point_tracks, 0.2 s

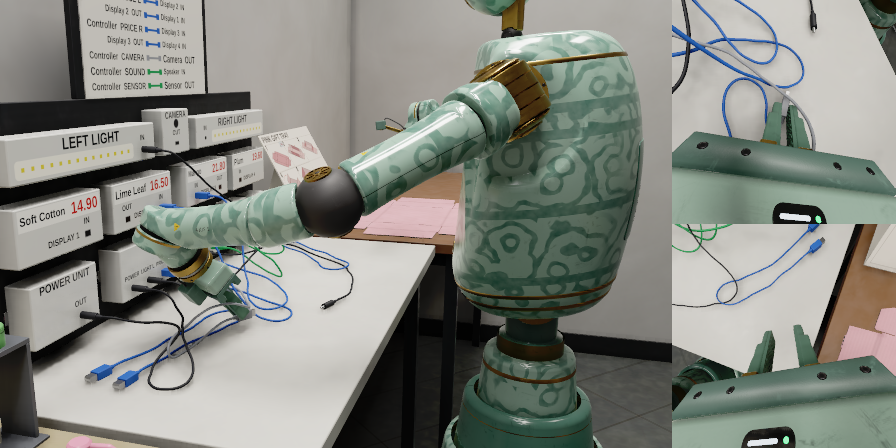R 115 -91 1651, -52 85 7, -24 -22 94, 28. L -168 147 1128, 46 65 60, 69 16 -70, 9. Base. Camera 425, 0 -98 -22
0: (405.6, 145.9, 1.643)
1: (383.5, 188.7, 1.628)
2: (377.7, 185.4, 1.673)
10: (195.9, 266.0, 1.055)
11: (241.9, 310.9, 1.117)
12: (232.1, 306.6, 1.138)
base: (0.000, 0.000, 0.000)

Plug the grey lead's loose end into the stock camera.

0: (405.6, 145.9, 1.642)
1: (383.6, 188.6, 1.628)
2: (377.8, 185.4, 1.673)
10: (195.5, 262.7, 1.054)
11: (240.2, 307.1, 1.119)
12: (233.3, 304.1, 1.134)
